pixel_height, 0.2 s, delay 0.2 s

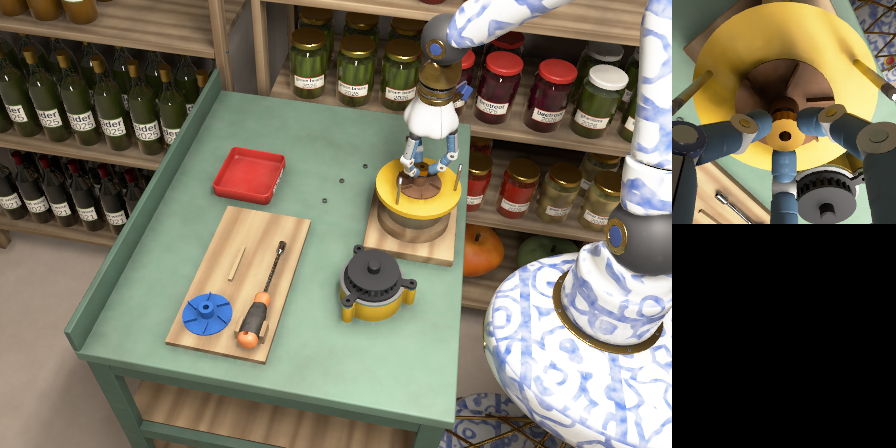R 177 722 815, -1 100 1, 26 1 -97, 20, tips 0 -17 146, 16 9 147, -16 9 146. Base. Camera 879, 2 73 68, 100 -3 0

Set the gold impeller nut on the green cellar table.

R423155175500501500485t500511495i483492491m515493493 B500500500
